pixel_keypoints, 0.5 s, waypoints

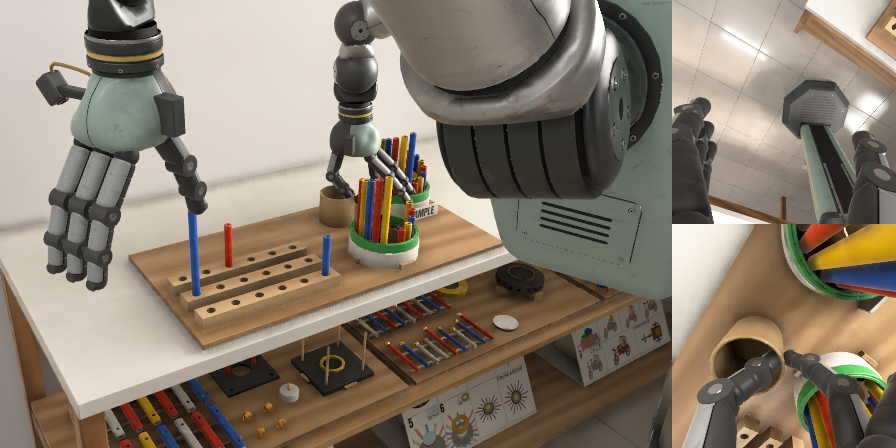R 35 -53 1331, 1 89 45, 98 9 -19, 0, tips 0 -11 144, 23 100 131, 0 6 146, -23 101 131. L -175 4 647, -4 89 46, 51 -38 78, 126, tips 0 76 145, 23 -74 147, 0 -74 147, -23 -74 147. Base. Camera 633, 5 -89 -46

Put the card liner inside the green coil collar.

R521326482515420482526421482t500508497i500488508m500488494r500488508 L294313499 B500500501
